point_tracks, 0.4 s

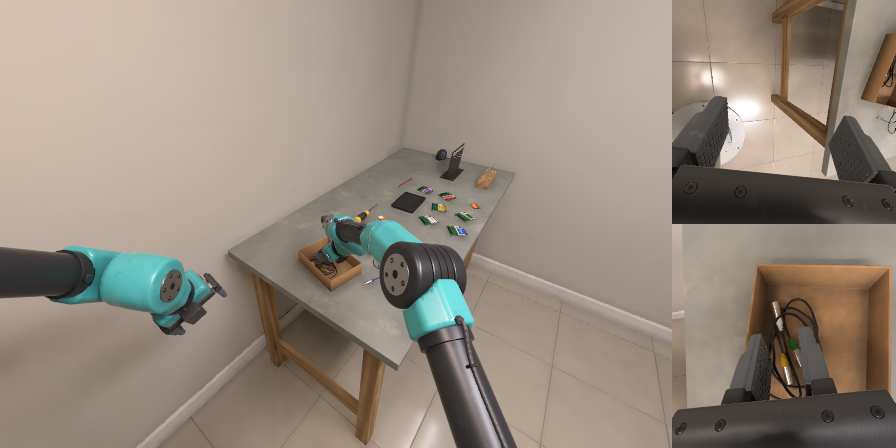R -45 105 985, -56 32 76, 62 -45 64, 28. L -290 176 592, -3 47 88, 68 -64 36, 94. Camera 719, 0 -83 -56
0: (342.3, 244.2, 0.894)
1: (317.8, 256.6, 0.970)
2: (326.7, 249.5, 1.001)
10: (169.1, 292.3, 0.486)
11: (219.7, 286.9, 0.613)
12: (173.4, 327.2, 0.572)

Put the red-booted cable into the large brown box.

0: (362.8, 241.2, 0.866)
1: (335.7, 253.7, 0.943)
2: (344.3, 246.5, 0.973)
10: (169.1, 292.2, 0.486)
11: (219.7, 286.8, 0.613)
12: (173.4, 327.2, 0.572)
